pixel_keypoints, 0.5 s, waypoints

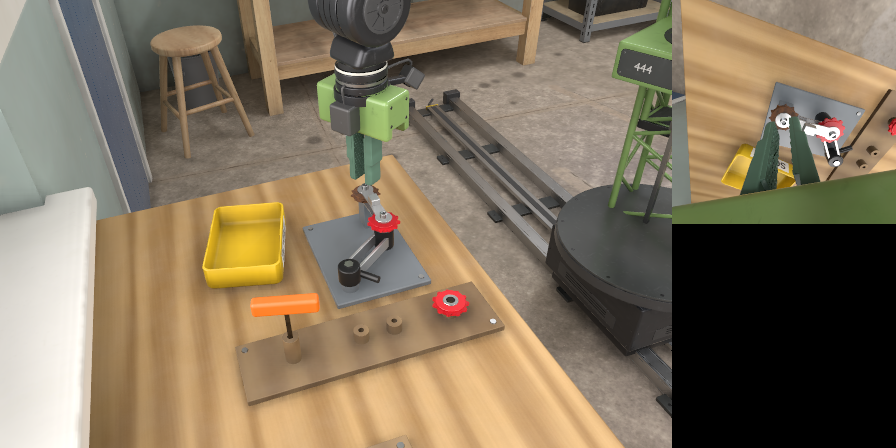R 40 -59 799, 6 79 61, 75 36 -55, 15. Camera 517, -7 -79 -60

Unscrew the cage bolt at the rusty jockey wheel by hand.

R525334514518444512538457513
